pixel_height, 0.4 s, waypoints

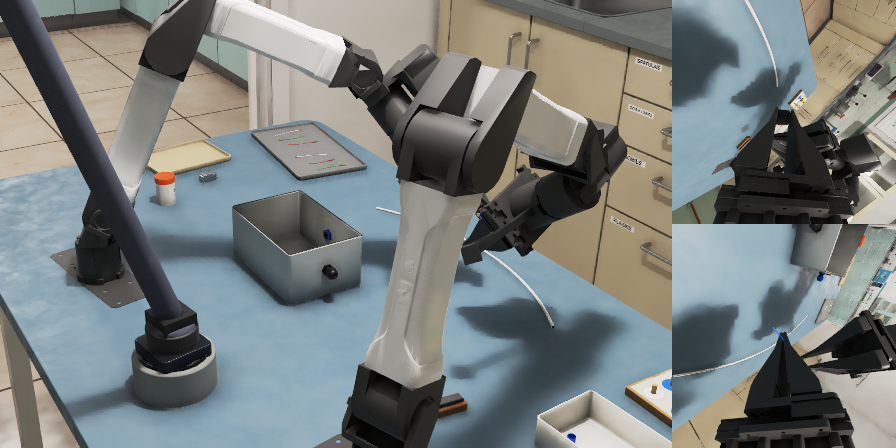R 183 584 1120, -44 60 67, -63 -74 26, 1. L 207 566 1213, 61 65 -46, 68 -73 -13, 16. Camera 694, 1 45 90, 100 -1 0

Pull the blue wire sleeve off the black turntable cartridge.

R467244109501496497499 L448175145493473508498
